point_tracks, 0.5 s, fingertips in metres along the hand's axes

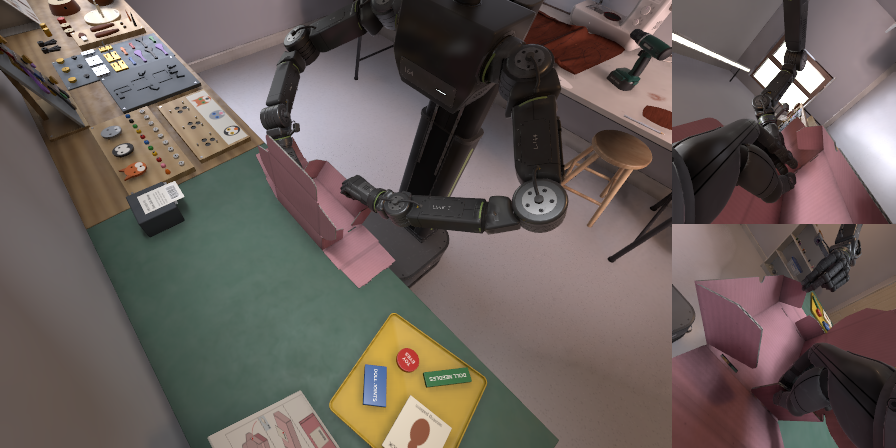R -143 -136 1051, -21 67 71, 63 65 -42, 0, tips 10 33 104, 15 43 104, 5 42 104, -9 35 47, -18 35 43. L 38 -95 961, -44 15 89, 56 82 14, 2, tips 10 -27 102, 20 -41 105, 4 -42 104, -8 -34 55, -18 -33 50. Base. Camera 1629, 4 -56 -83
0: (295.0, 149.8, 0.965)
1: (288.6, 178.8, 1.055)
2: (292.2, 182.5, 1.047)
3 thumb: (0.010, 0.033, 0.104)
4 index: (0.015, 0.043, 0.104)
5 middle: (0.005, 0.042, 0.104)
6 ring: (-0.009, 0.035, 0.047)
7 little: (-0.018, 0.035, 0.043)
10: (369.6, 179.8, 0.855)
11: (349.9, 193.8, 0.963)
12: (345.9, 187.7, 0.960)
13 thumb: (0.010, -0.027, 0.102)
14 index: (0.020, -0.041, 0.105)
15 middle: (0.004, -0.042, 0.104)
16 ring: (-0.008, -0.034, 0.055)
17 little: (-0.018, -0.033, 0.050)
base: (0.000, 0.000, 0.000)

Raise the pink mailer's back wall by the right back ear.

0: (294.8, 150.7, 0.967)
1: (288.6, 179.5, 1.058)
2: (292.2, 183.2, 1.050)
3 thumb: (0.016, 0.060, 0.090)
4 index: (0.016, 0.032, 0.099)
5 middle: (0.004, 0.029, 0.097)
6 ring: (-0.008, 0.035, 0.047)
10: (396.7, 194.7, 0.838)
11: (373.0, 205.7, 0.946)
12: (369.2, 200.1, 0.943)
13 thumb: (0.013, -0.036, 0.100)
14 index: (0.019, -0.036, 0.103)
15 middle: (0.004, -0.037, 0.102)
16 ring: (-0.008, -0.034, 0.051)
17 little: (-0.017, -0.033, 0.046)
